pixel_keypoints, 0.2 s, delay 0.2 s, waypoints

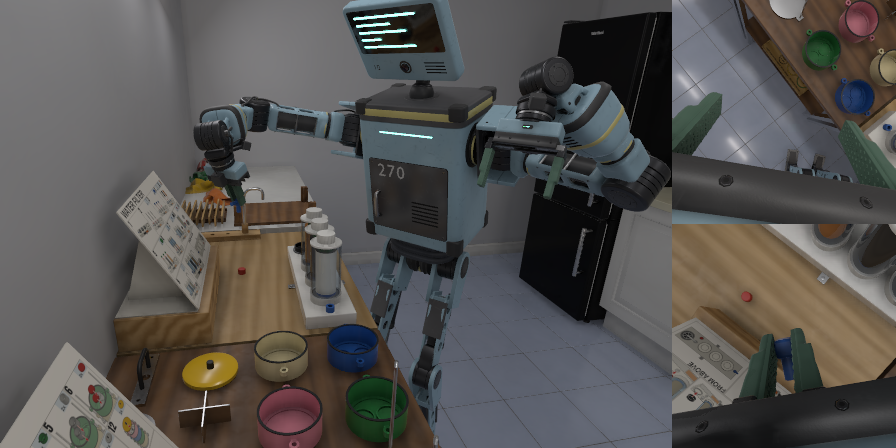R -278 -68 1225, 18 75 64, 88 18 -45, 15. L 333 -71 807, -29 96 -2, -78 -23 58, 110. Base. Camera 654, 1 -94 -33

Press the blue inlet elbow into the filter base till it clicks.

R417420447421473450431475457 L694352501642433500713451500 B500500500
